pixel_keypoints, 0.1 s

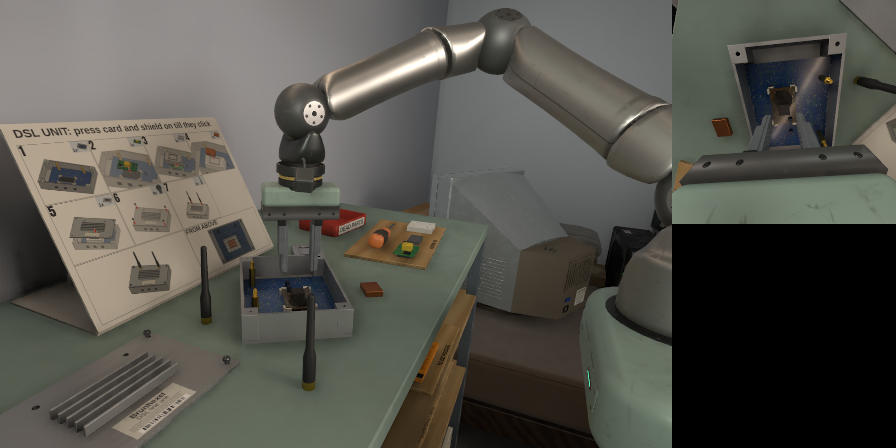R -57 59 688, -5 96 28, -98 1 -22, 34. Base. Camera 322, 4 -96 -28

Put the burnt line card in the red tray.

R464443501
